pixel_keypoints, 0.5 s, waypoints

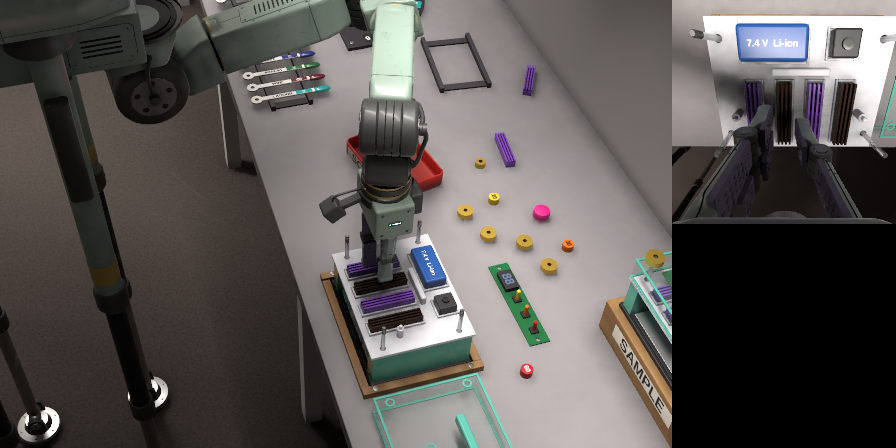R 63 53 1336, 0 68 73, 28 70 -66, 21. Base. Camera 1135, 0 -68 -73

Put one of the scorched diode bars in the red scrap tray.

R548488517540560516549592516 B500500500
